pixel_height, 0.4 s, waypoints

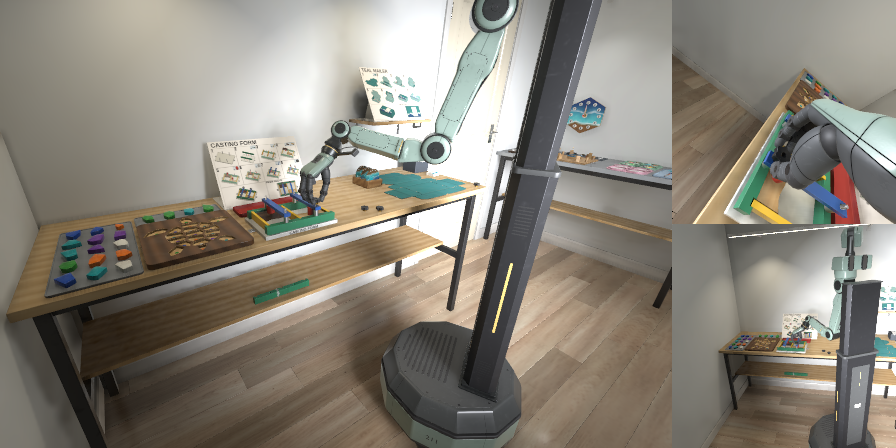R -69 377 1117, -2 100 -2, -80 -3 -61, 24, tips 20 33 148, 31 75 150, 8 77 149, -14 51 67. Base. Camera 488, 1 39 92, 100 -1 0

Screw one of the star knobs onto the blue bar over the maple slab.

R315198109500501500485t503528491i498486495m500485494r500500500
